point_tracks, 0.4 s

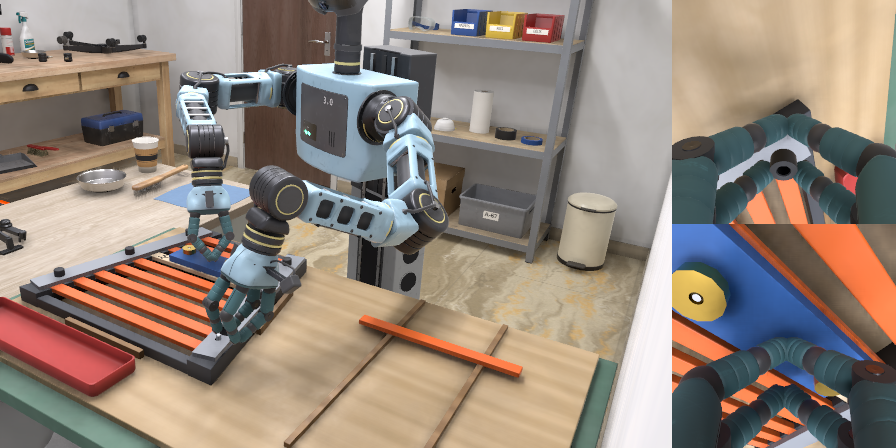R -243 59 1183, 5 100 2, 97 -6 25, 0, tips 19 -2 129, 19 6 129, -19 4 130, -19 -4 130. L -155 159 910, -33 93 17, -63 -8 -77, 0, tips 19 8 128, 19 -5 127, -19 -14 130, -19 13 130. Base. Camera 587, 4 -92 -38
0: (207.0, 192.0, 1.180)
1: (205.4, 253.8, 1.181)
2: (215.8, 253.1, 1.186)
3: (0.019, -0.002, 0.129)
4: (0.019, 0.006, 0.129)
5: (-0.019, 0.004, 0.130)
6: (-0.019, -0.004, 0.130)
10: (256.1, 255.8, 0.889)
11: (226.4, 329.5, 0.902)
12: (236.6, 328.8, 0.917)
13: (0.019, 0.008, 0.128)
14: (0.019, -0.005, 0.127)
15: (-0.019, -0.014, 0.130)
16: (-0.019, 0.013, 0.130)
base: (0.000, 0.000, 0.000)

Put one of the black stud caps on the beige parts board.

0: (206.7, 197.4, 1.184)
1: (205.0, 259.0, 1.184)
2: (215.6, 258.3, 1.189)
3: (0.019, 0.033, 0.097)
4: (0.019, -0.041, 0.076)
5: (-0.019, -0.041, 0.074)
6: (-0.019, 0.041, 0.074)
10: (308.6, 254.7, 0.968)
11: (263.0, 316.5, 0.943)
12: (273.9, 323.2, 0.944)
13: (0.019, 0.006, 0.127)
14: (0.019, 0.000, 0.125)
15: (-0.019, -0.001, 0.125)
16: (-0.019, 0.000, 0.125)
base: (0.000, 0.000, -0.001)
